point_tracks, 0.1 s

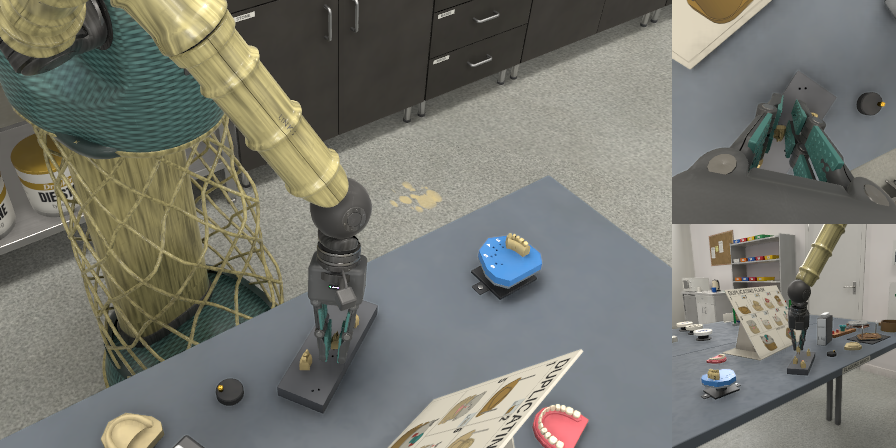R -2 184 1144, -4 90 44, -99 -10 11, 15. Base. Camera 1951, 0 -72 -69
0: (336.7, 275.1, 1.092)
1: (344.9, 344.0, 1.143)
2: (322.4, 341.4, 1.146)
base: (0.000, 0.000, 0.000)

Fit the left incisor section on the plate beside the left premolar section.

0: (347.2, 252.4, 1.072)
1: (350.6, 323.6, 1.123)
2: (331.7, 320.0, 1.128)
